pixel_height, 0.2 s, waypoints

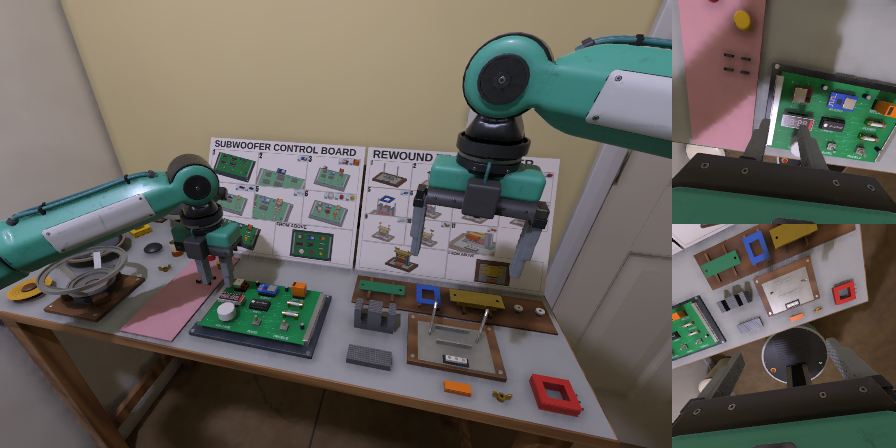R 165 233 325, 0 100 0, 92 0 -38, 110. L -233 398 476, 1 100 0, 98 -1 -21, 37. Base. Camera 479, 0 50 87, 100 0 0

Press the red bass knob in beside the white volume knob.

R463254246500500500500 L213261081500500500500 B500500500
